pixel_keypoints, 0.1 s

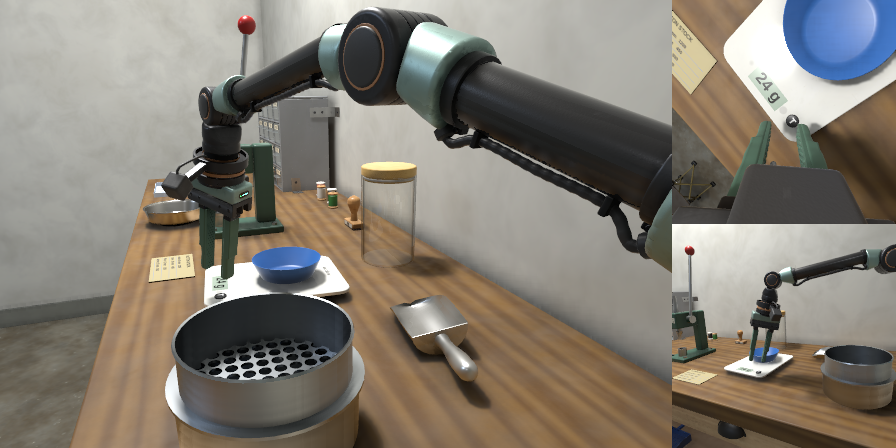R -172 59 682, -14 88 46, 85 35 -40, 27. Camera 1166, -2 -96 -27

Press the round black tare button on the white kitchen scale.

R385406472364511482402538466
